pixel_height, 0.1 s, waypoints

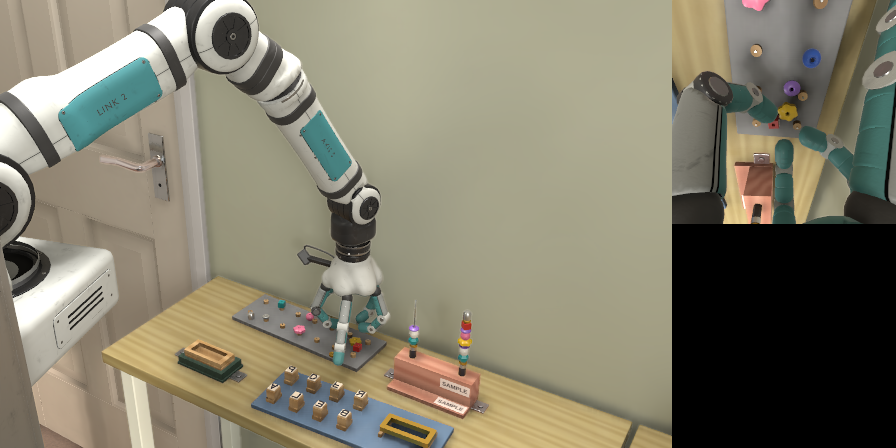R 27 787 1175, -1 100 1, 99 1 11, 29, tips 0 -23 132, 108 -35 134, 13 18 132, -13 19 132, -113 -37 129. Base. Camera 832, 0 44 90, 100 0 0

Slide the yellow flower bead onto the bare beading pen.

R353331037500502499499t500501500i504499496m500500500r500500500l500500500 B500500500
